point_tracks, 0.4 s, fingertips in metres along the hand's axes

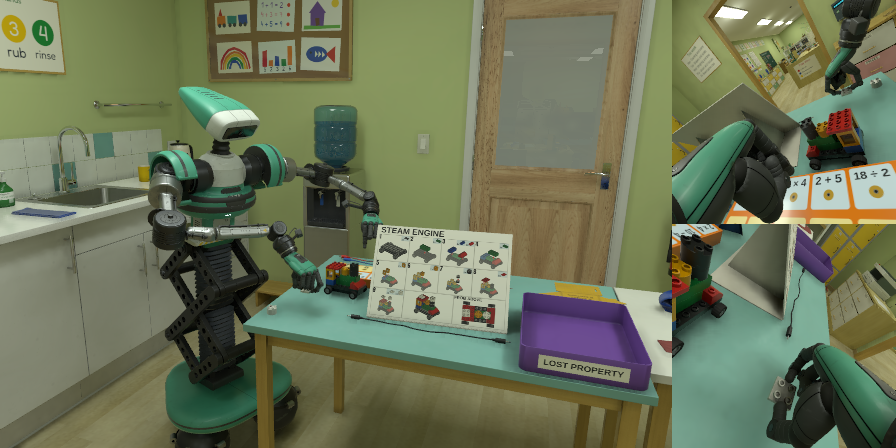R -94 223 1651, -1 97 24, 87 12 -48, 16, tips 18 25 106, 17 68 108, 7 45 62, -10 42 56, -22 41 51. L 110 79 1894, -10 98 -18, -3 18 98, 0, tips 21 -44 80, 17 -47 124, 6 -44 75, -10 -40 66, -22 -38 60. Base. Camera 655, 1 -97 -23
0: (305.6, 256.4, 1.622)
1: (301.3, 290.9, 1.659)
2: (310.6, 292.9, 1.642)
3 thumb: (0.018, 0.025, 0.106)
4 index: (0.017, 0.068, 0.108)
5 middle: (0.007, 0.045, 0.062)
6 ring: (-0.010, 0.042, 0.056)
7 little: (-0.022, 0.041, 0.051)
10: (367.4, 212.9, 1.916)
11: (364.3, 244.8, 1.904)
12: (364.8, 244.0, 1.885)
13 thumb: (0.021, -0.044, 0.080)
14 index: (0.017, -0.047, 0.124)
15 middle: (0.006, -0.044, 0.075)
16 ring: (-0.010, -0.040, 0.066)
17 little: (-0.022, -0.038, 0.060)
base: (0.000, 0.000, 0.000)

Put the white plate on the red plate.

0: (319.3, 235.9, 1.683)
1: (316.4, 269.9, 1.716)
2: (321.7, 271.0, 1.707)
3 thumb: (0.018, 0.030, 0.104)
4 index: (0.018, 0.061, 0.105)
6 ring: (-0.011, 0.042, 0.057)
7 little: (-0.021, 0.040, 0.052)
10: (367.5, 213.0, 1.916)
11: (364.4, 244.9, 1.904)
12: (364.9, 244.1, 1.885)
14 index: (0.017, -0.048, 0.124)
15 middle: (0.006, -0.043, 0.075)
16 ring: (-0.010, -0.040, 0.067)
